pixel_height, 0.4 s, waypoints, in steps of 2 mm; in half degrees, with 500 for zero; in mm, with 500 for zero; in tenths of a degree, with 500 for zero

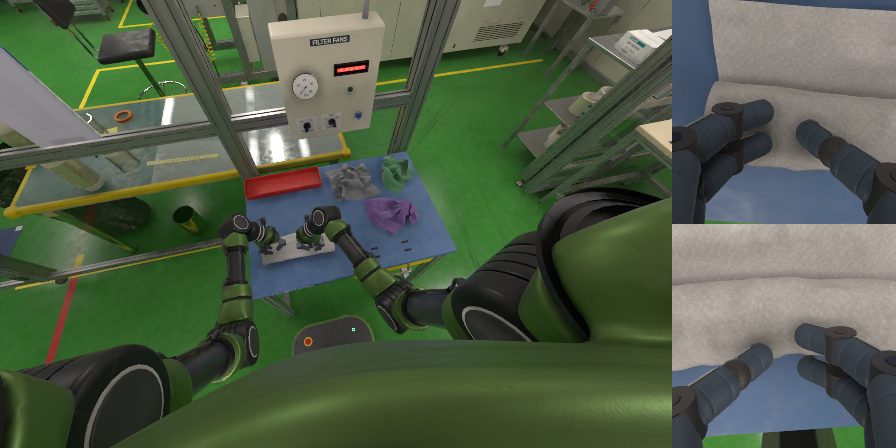R -99 874 354, 0 100 1, 97 -1 23, 14, tips 0 -16 146, 12 15 147, -12 16 147. L -252 875 348, 0 100 0, 97 0 23, 14, tips 0 16 145, 12 -15 147, -12 -14 147. Base. Camera 1734, 0 88 47, 100 0 0

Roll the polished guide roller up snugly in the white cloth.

R311247428t500499500i500500500m500500500 L273248428500500500502t500499500i500500500m500496501 B500500500
